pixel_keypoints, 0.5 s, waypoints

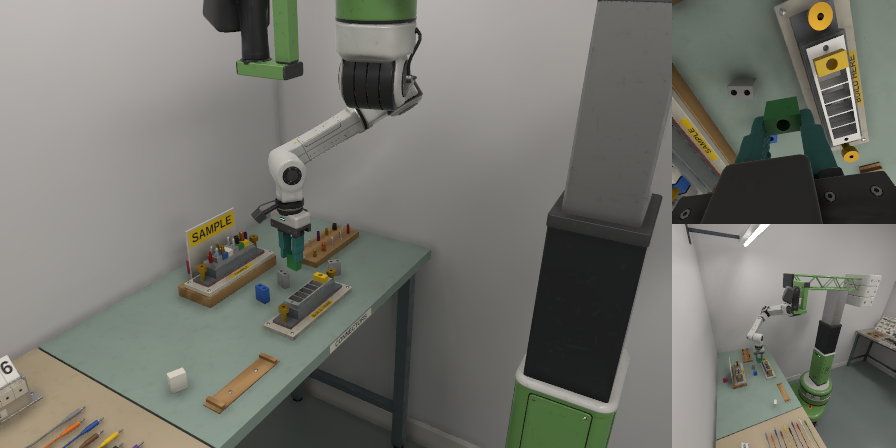R -111 77 1458, 0 90 43, 73 29 -62, 33. Base. Camera 1614, -1 -90 -43

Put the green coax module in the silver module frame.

R475495482469557479485564486 B500500500
